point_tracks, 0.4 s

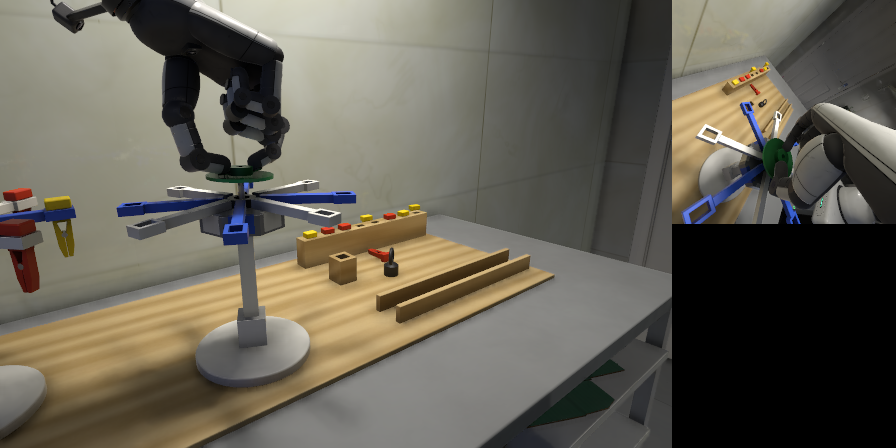R -107 -58 487, 19 97 12, 75 -23 62, 11, tips 25 44 154, 25 88 157, 9 64 89, -14 61 79, -31 59 72. Base. Camera 329, -2 -96 -29
0: (219.1, 67.7, 0.472)
1: (230.7, 175.2, 0.478)
2: (254.4, 171.0, 0.497)
3: (0.025, 0.044, 0.154)
4: (0.025, 0.088, 0.157)
5: (0.009, 0.064, 0.089)
6: (-0.014, 0.061, 0.079)
7: (-0.031, 0.059, 0.072)
base: (0.000, 0.000, 0.000)

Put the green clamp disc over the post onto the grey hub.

0: (220.2, 80.5, 0.476)
1: (235.8, 186.2, 0.485)
2: (251.0, 183.2, 0.497)
3: (0.027, 0.050, 0.151)
4: (0.026, 0.082, 0.155)
6: (-0.015, 0.062, 0.079)
7: (-0.030, 0.059, 0.072)
